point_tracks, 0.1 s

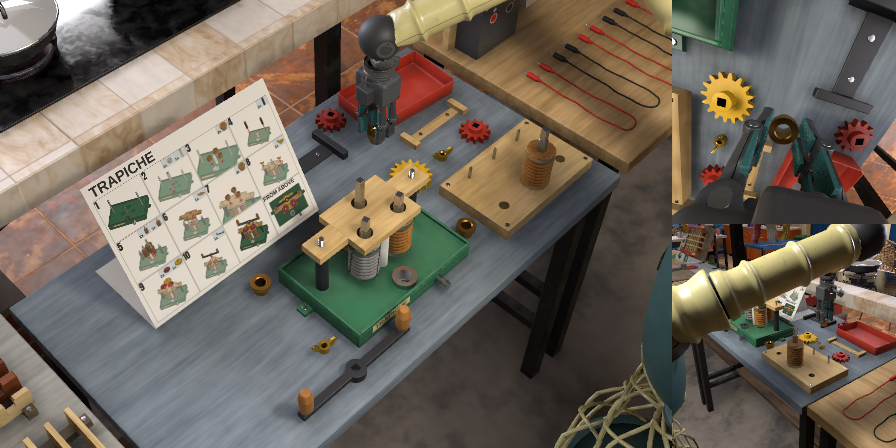R 85 -205 1963, 0 66 75, -70 -53 47, 37. Base. Camera 1407, 0 -66 -75
0: (377.3, 81.4, 1.873)
1: (385.1, 132.2, 1.949)
2: (365.6, 119.2, 1.976)
base: (0.000, 0.000, 0.000)

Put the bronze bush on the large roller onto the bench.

0: (377.1, 93.1, 1.899)
1: (383.0, 141.6, 1.978)
2: (366.9, 130.7, 2.000)
